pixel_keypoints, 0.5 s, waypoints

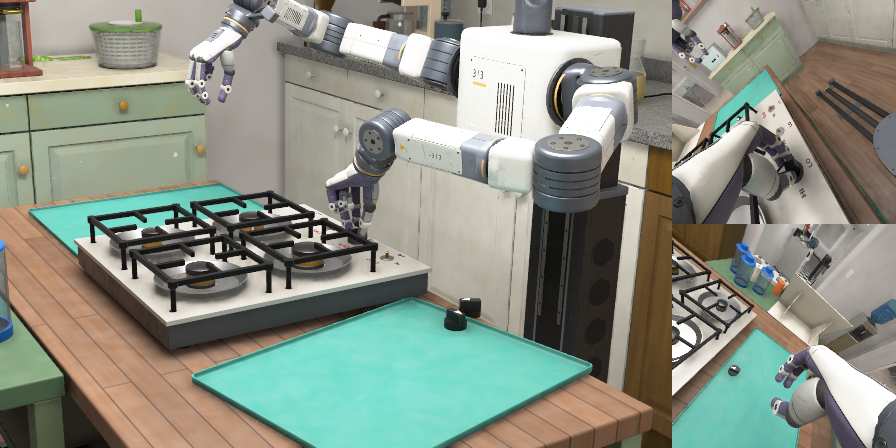R -248 -257 2030, -2 95 30, -85 14 -50, 21, tips 15 28 124, 24 65 125, 6 65 125, -10 41 65, -21 39 60. L 39 6 1796, -2 95 31, 51 28 -81, 8, tips 15 -33 124, 23 -56 125, 6 -56 125, -10 -43 56, -22 -42 51. Base. Camera 628, 1 -95 -30

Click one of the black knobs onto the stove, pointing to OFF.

R375220500387308501366311499t500500500i500500500m500500500r500500499l500500500 L521423503523521505517516501t501483495i498508497m500507497r500500500l501501501 B500500500
